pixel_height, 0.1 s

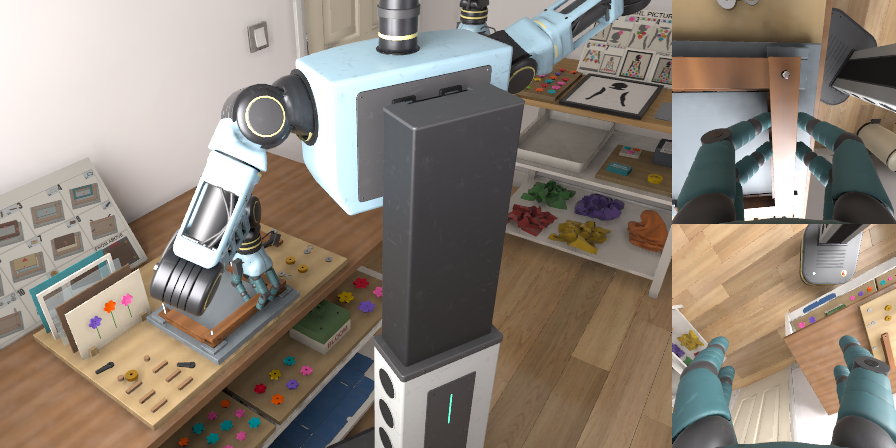R 295 479 1332, 0 100 0, -90 0 -43, 112, tips 19 -66 131, 19 66 131, -19 66 131, -19 -66 131. L -206 843 991, 6 100 -5, 80 -8 -60, 19, tips 19 18 131, 19 -17 130, -19 -17 130, -19 18 130. Base. Camera 904, -2 55 83, 100 4 0

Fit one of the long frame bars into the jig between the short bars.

R467079425500500500500t500500500i500500500m500500500r500500500 L257296062502500503485t500473487i500542470m500541472r500459472 B500500500
